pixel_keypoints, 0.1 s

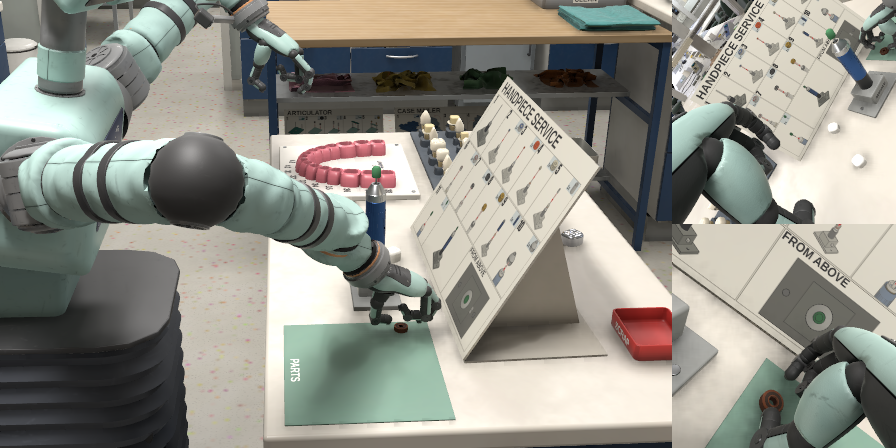R 92 137 1255, 1 81 59, 100 -4 5, 19, tips 14 18 91, 14 61 91, 5 37 63. L -85 -205 1436, 1 92 40, -96 -11 26, 34, tips 12 -7 93, 13 -71 94, 5 -36 62. Base. Camera 642, 0 -91 -40

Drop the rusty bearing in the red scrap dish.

R569549501553652501578650501t500500500i500500500m500500500 L443189500428302500462306500t501500500i500499500m500500500 B500500500
